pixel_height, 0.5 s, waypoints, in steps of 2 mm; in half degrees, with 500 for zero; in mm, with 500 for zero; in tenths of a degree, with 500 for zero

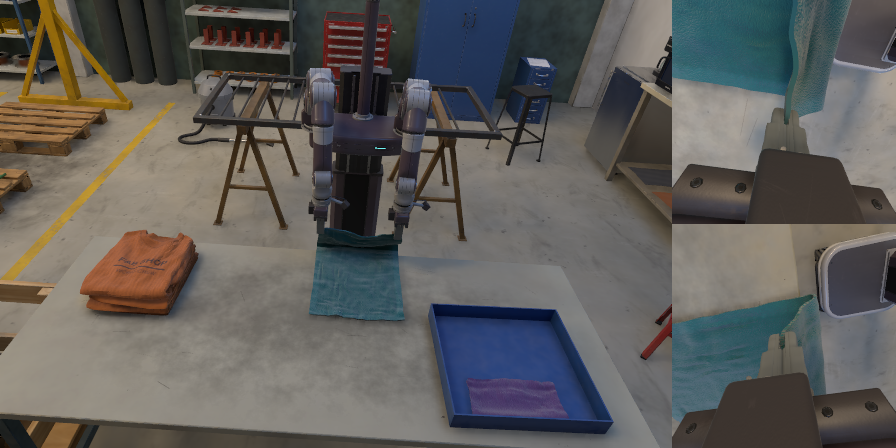R -10 1005 1358, 0 100 2, 4 -2 100, 4. L 279 1007 1341, 0 100 3, 5 -3 100, 3. Base. Camera 1952, 3 58 81, 100 -5 0

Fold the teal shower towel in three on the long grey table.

R319241457506500501496 L396248455505500499497 B500500500
